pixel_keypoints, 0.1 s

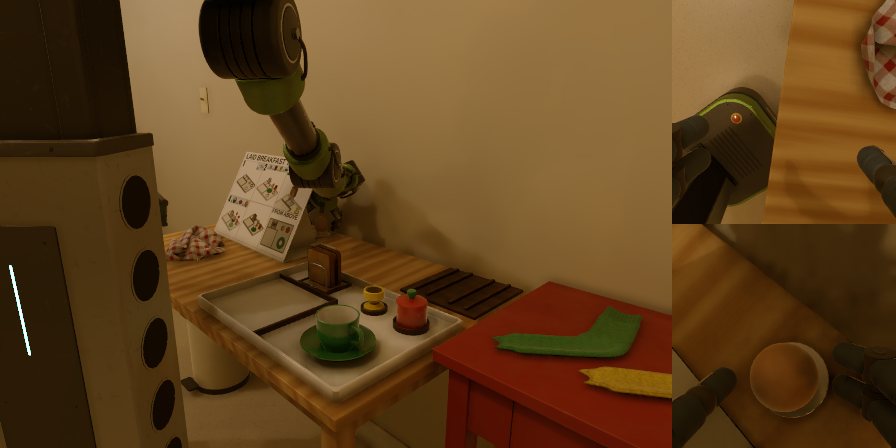R -48 -2 1508, -7 65 76, 100 10 1, 62, tips 0 -40 145, 12 39 147, -12 39 146. L -493 3 1160, 2 97 26, 72 -19 67, 96, tips 0 57 145, 12 -56 147, -12 -56 147. Base. Camera 1201, -2 -96 -27

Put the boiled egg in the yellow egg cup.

R486460500473496500495500500t500505500i500495500m500495500 L300431500329494502281507498t500501500i500499500m500500500
